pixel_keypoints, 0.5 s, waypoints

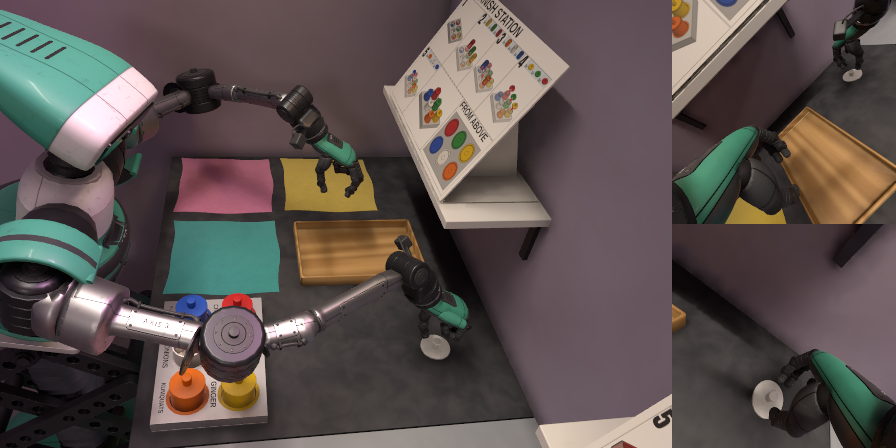R 207 220 1116, -10 77 63, 99 0 16, 35, tips 15 22 124, 23 72 125, 7 72 125, -10 40 66, -21 39 59. L 1 -80 1260, -9 76 64, -99 -10 -1, 39, tips 15 -20 124, 24 -74 125, 6 -74 125, -10 -40 66, -22 -39 59. Base. Camera 1694, 10 -77 -64

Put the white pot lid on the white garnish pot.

R614604507589665507613663506t500500500i500499500m500499500r500500500l500500500 L504379500t500500500i500500500m500500500r500500499l500501500 B500500500
